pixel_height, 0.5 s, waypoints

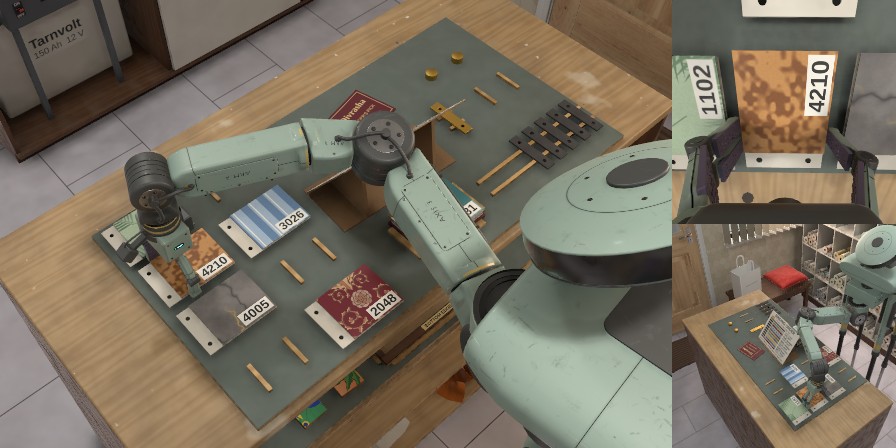R -291 1170 778, 0 100 1, 66 1 -75, 99. Base. Camera 1198, -1 80 60, 100 1 0

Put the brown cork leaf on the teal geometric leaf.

R200252086500500500491 B499500500
